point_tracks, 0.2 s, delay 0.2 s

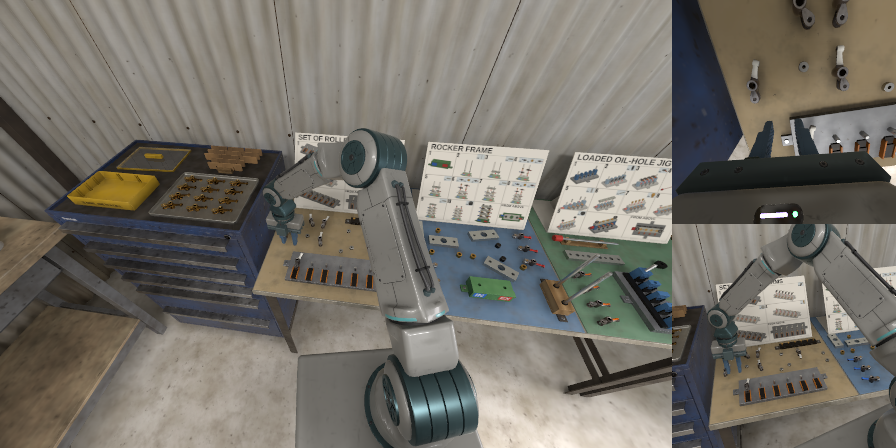R -163 58 882, 0 67 74, 98 15 -14, 30. Base. Head -4 48. Camera 755, 0 -67 -74
0: (283.4, 215.7, 0.794)
1: (281.9, 238.3, 0.886)
2: (295.4, 240.6, 0.879)
base: (0.000, 0.000, 0.000)
head: (-0.072, 0.838)

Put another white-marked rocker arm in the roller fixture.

0: (277.9, 204.7, 0.840)
1: (276.9, 227.6, 0.931)
2: (289.9, 229.1, 0.926)
